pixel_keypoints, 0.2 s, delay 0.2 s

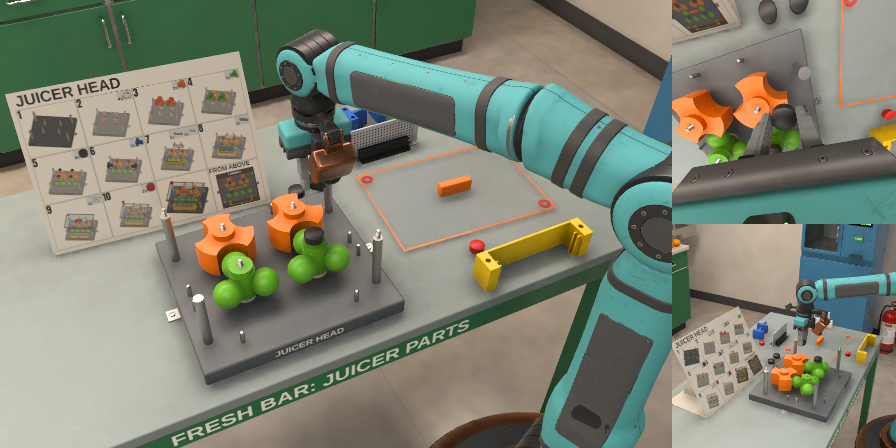R -33 -78 1151, 2 73 69, 93 -27 26, 33. Base. Camera 884, -1 -73 -68

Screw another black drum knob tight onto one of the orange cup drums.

R450367500446457499463446500
